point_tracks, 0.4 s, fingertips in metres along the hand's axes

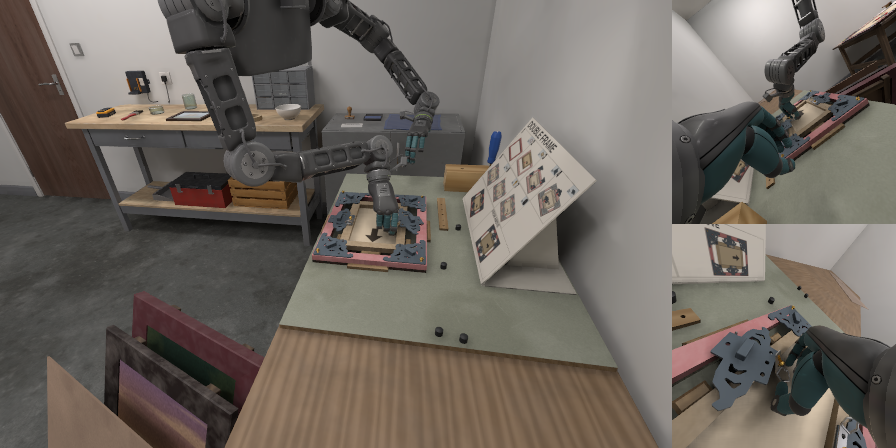R 145 18 981, 5 85 52, 11 51 -85, 16, tips 17 25 107, 17 69 108, 6 44 74, -10 41 66. L 252 -215 1175, -9 98 15, 33 -12 94, 18, tips 15 -30 125, 23 -63 125, 7 -63 125, -10 -40 66. Base. Camera 1392, -5 -85 -52
0: (388.2, 190.9, 0.919)
1: (385.3, 226.2, 0.996)
2: (388.4, 233.1, 0.966)
3 thumb: (0.017, 0.025, 0.107)
4 index: (0.017, 0.069, 0.108)
5 middle: (0.006, 0.044, 0.074)
6 ring: (-0.010, 0.041, 0.066)
10: (415.0, 121.8, 1.157)
11: (411.1, 159.0, 1.193)
12: (409.7, 158.4, 1.157)
13 thumb: (0.015, -0.030, 0.125)
14 index: (0.023, -0.063, 0.125)
15 middle: (0.007, -0.063, 0.125)
16 ring: (-0.010, -0.040, 0.066)
base: (0.000, 0.000, 0.000)

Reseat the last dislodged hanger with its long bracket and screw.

0: (388.2, 193.4, 0.922)
1: (385.3, 228.4, 1.000)
2: (388.5, 235.3, 0.969)
10: (415.0, 121.9, 1.157)
11: (411.0, 159.1, 1.193)
12: (409.6, 158.4, 1.158)
13 thumb: (0.015, -0.031, 0.124)
